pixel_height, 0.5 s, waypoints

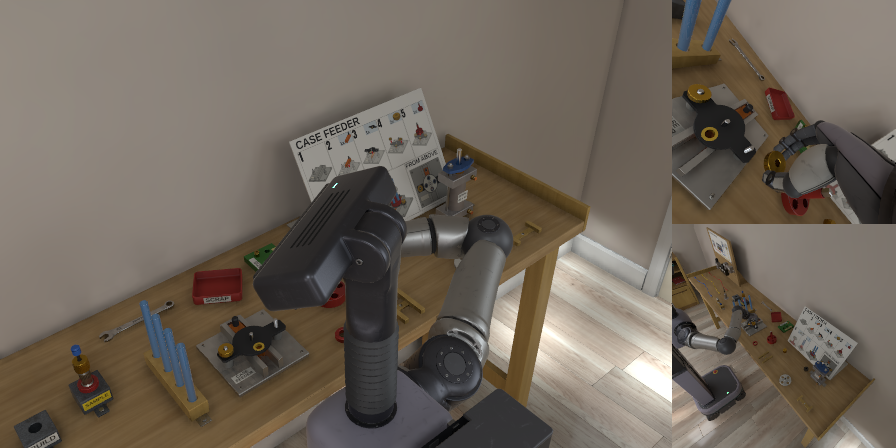R -121 960 1037, 0 100 0, -63 1 78, 24, tips 13 21 104, 20 56 105, 5 57 106, -8 36 47. Base. Camera 1079, -2 60 80, 100 3 0

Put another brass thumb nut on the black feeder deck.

R273309085500500500485t501511497i499494498m500495498r500500500 B500500500
